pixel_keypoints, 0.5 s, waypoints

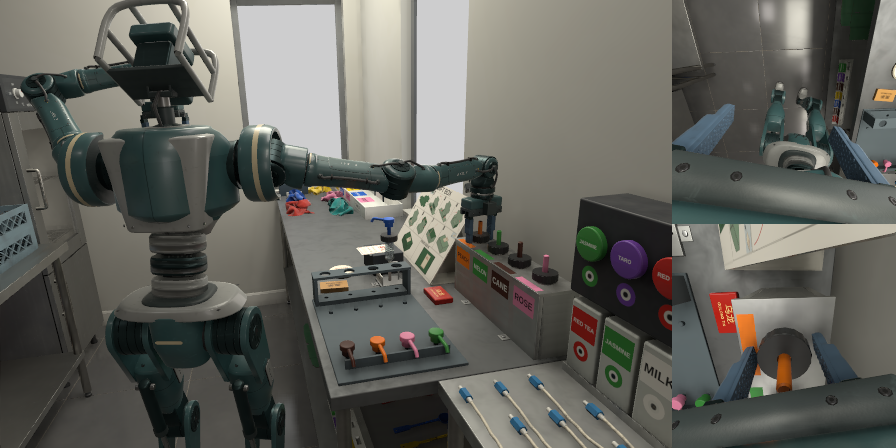R 421 39 1281, 4 96 28, 93 -14 35, 64. L -507 -246 1318, 5 96 28, 100 -2 -9, 110. Base. Camera 595, -5 -96 -28

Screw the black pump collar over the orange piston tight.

R644459500632520501651515498 L326316500
